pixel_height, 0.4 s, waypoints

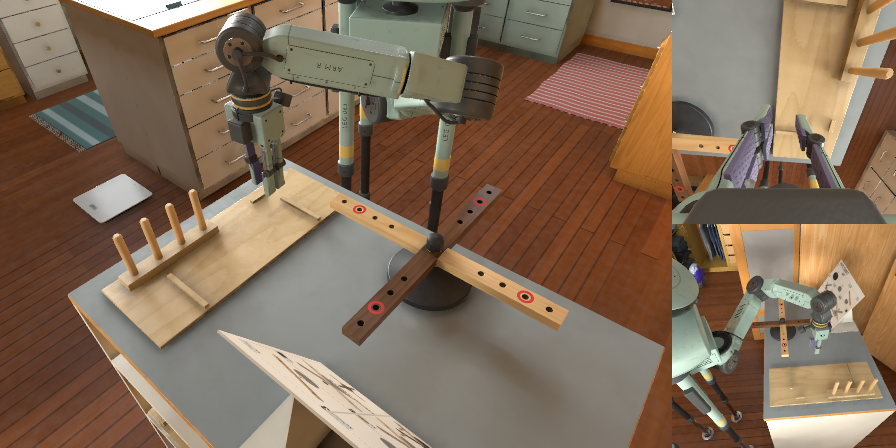R -141 498 676, 1 100 0, -82 1 57, 30. Base. Camera 685, -2 67 74, 100 2 0

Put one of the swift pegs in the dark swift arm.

R187177161500500501500 B500500500
